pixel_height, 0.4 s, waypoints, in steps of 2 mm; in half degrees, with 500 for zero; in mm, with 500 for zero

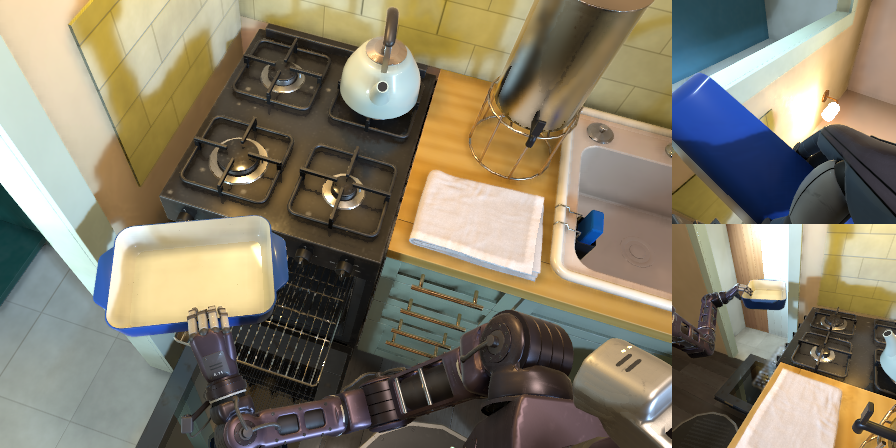R -172 860 326, -27 40 88, -23 -91 35, 27, tips 13 6 104, 18 53 105, 4 38 101, -10 45 102, -24 50 92. Camera 1869, 6 85 52, 100 -7 0

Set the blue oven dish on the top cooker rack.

R201331484504500501485t499546487i500493498m500496498r500500500l501496499
